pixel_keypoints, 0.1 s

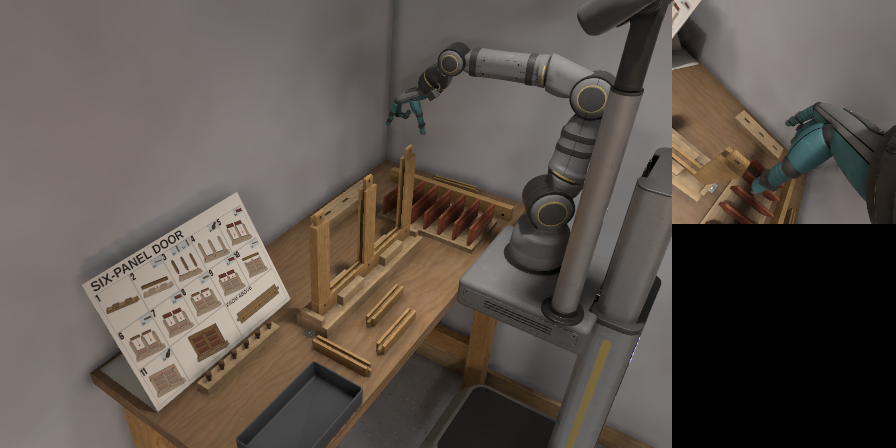R 175 -248 1473, -1 84 55, -83 -31 46, 60, tips 13 -11 103, 13 88 104, 5 37 63. Base. Camera 979, 0 -83 -56

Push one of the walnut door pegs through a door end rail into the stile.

R571285501583359499553347502t500500500i500500500m500500500 B499503500
